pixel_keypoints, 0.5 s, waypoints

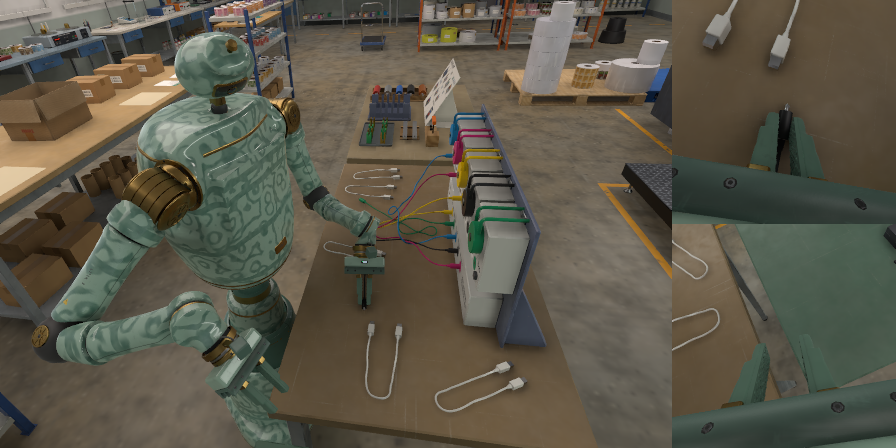R -110 315 691, 65 73 20, -39 55 -74, 32. L 79 214 1063, -2 100 -10, -100 -1 9, 13. Base. Camera 1674, -5 -81 -58

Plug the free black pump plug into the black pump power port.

R393690500 L513489448523555446530552454 B500500500
